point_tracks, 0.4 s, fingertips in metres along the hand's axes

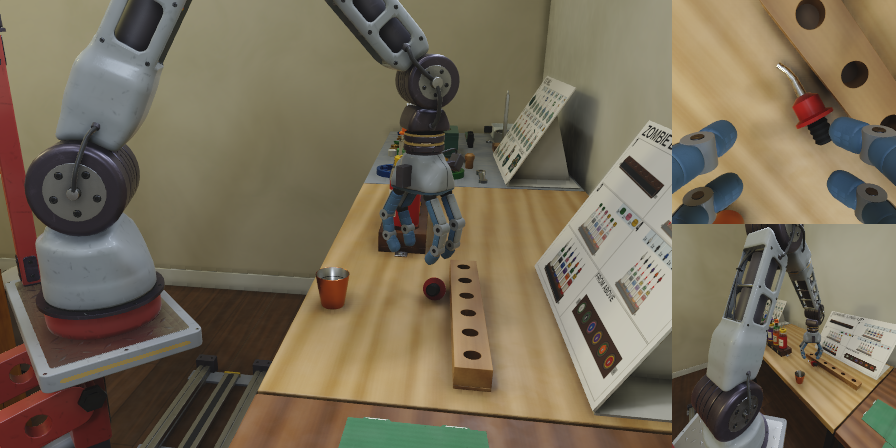R 131 34 900, 1 95 31, 67 22 -71, 55, tips 18 -35 147, 18 35 147, -18 35 147, -18 -35 147. Base. Camera 400, -1 -95 -31
0: (422.0, 169.7, 0.864)
1: (401.2, 239.2, 0.927)
2: (438.1, 251.2, 0.874)
3 thumb: (0.018, -0.035, 0.147)
4 index: (0.018, 0.035, 0.147)
5 middle: (-0.018, 0.035, 0.147)
6 ring: (-0.018, -0.035, 0.147)
base: (0.000, 0.000, 0.000)

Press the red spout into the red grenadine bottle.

0: (427.6, 171.2, 0.853)
1: (420.0, 238.9, 0.927)
2: (429.0, 256.1, 0.855)
